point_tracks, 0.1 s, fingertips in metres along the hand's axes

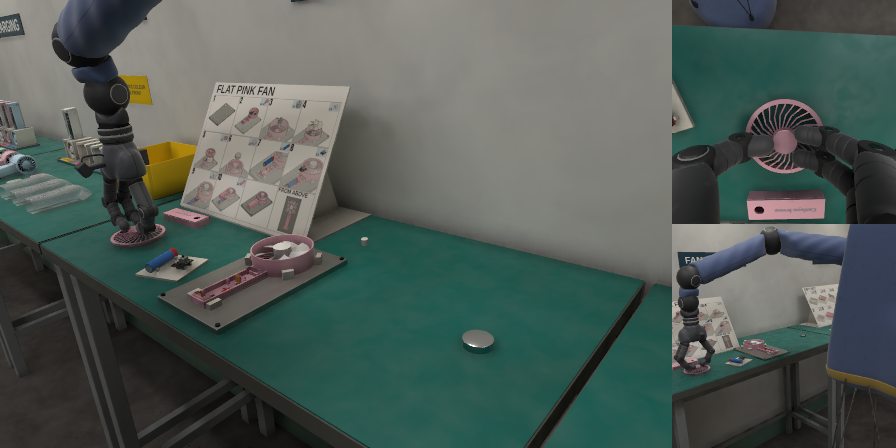R -394 11 1024, 7 93 36, -72 -20 66, 21, tips 0 -23 159, 15 21 160, -15 21 160. Base. Camera 376, -7 -93 -36
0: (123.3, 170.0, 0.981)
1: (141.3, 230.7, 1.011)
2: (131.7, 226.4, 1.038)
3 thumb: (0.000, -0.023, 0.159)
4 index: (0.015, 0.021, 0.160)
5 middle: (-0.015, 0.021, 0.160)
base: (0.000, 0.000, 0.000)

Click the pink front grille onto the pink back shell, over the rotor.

0: (132.6, 165.4, 0.964)
1: (148.8, 226.6, 0.998)
2: (142.3, 223.8, 1.016)
3 thumb: (0.000, -0.018, 0.156)
4 index: (0.015, 0.016, 0.158)
5 middle: (-0.015, 0.017, 0.158)
